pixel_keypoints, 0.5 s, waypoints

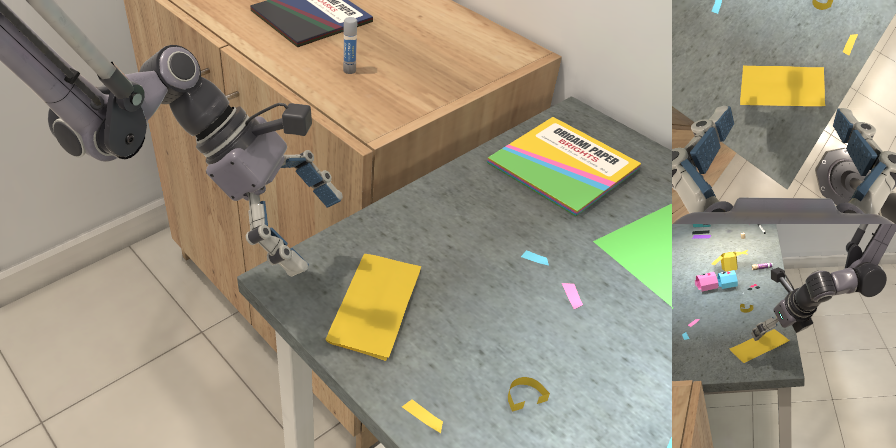R -19 13 845, 63 69 36, -31 65 -70, 106. Camera 1430, 0 -73 -68

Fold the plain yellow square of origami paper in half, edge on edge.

done
